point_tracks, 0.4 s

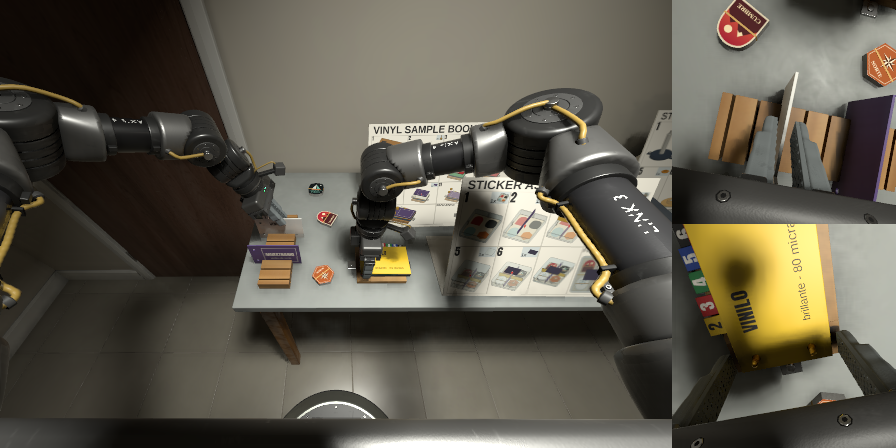R 78 89 676, -1 64 77, 0 77 -64, 93. L -150 -15 700, 42 58 69, 0 76 -64, 14. Base. Head 0 50. Camera 618, 0 -64 -77
0: (369.4, 228.3, 0.584)
1: (362.7, 239.2, 0.712)
2: (365.8, 275.5, 0.640)
10: (252.1, 187.8, 0.616)
11: (279.6, 222.1, 0.689)
12: (281.3, 212.8, 0.711)
base: (0.000, 0.000, 0.000)
head: (0.002, 0.872)

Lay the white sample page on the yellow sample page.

0: (369.3, 228.4, 0.584)
1: (362.5, 238.3, 0.715)
2: (365.9, 276.7, 0.639)
10: (252.8, 189.4, 0.620)
11: (280.1, 223.4, 0.692)
12: (281.7, 214.1, 0.714)
